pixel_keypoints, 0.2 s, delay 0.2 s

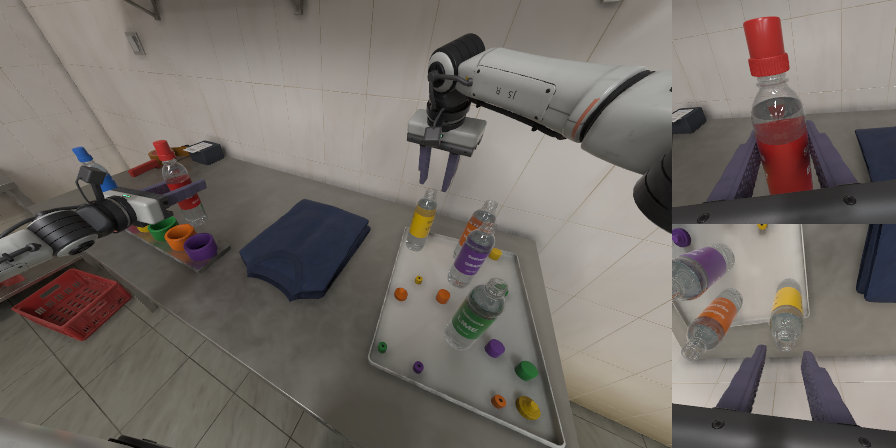R 242 -104 549, 24 53 82, -76 -42 49, 44. L -381 -107 590, 28 -47 84, 96 18 -21, 50. Base. Head 14 40. Camera 504, 0 -76 -64

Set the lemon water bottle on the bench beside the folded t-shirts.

R604375499 L297456541342431552321430528 B500500500 E501500
